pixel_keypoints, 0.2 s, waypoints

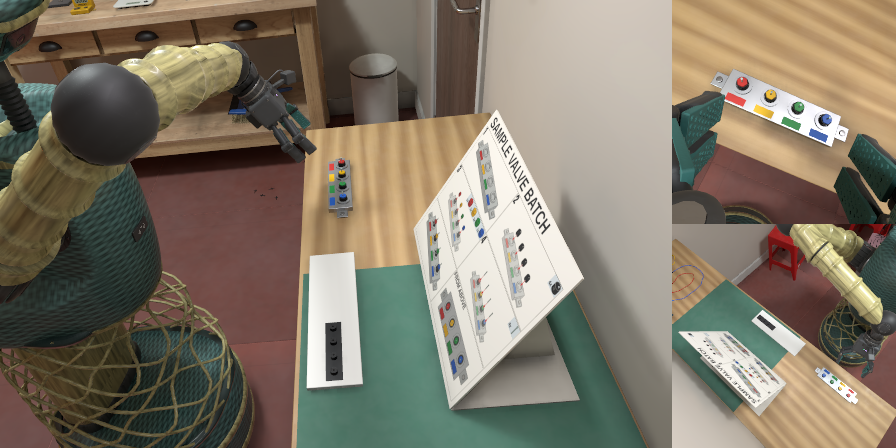R -72 -182 1215, 61 56 57, 15 62 -77, 100. Base. Camera 766, -10 -77 -64

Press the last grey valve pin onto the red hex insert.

done
